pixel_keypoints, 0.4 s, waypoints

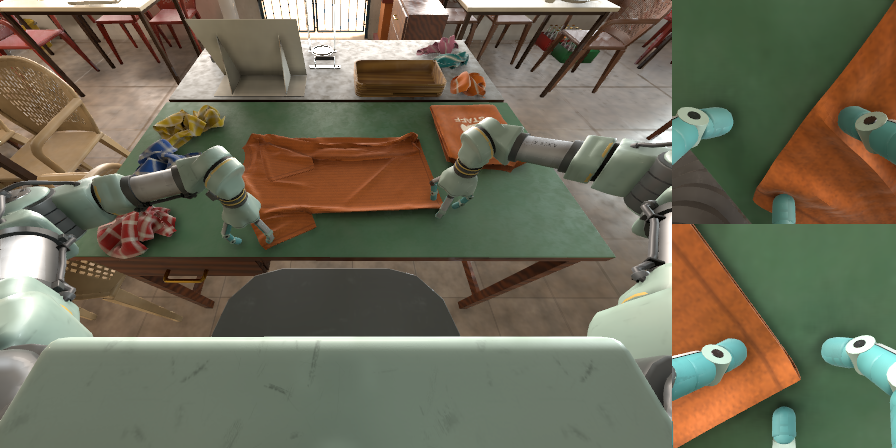R 330 -58 692, 3 52 85, 50 73 -47, 59, tips 0 -37 146, 33 18 146, -33 19 147. L -235 23 641, -2 54 84, -5 -84 54, 82, tips 0 49 146, 41 -24 147, -43 -25 147. Base. Head 0 58. Camera 1374, 0 -53 -85

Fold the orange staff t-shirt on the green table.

R621432504597461500613483505t500500501i499500500m501499500 L404473505419506470418514539t500466492i466520489m536521489 B500500500 E499499
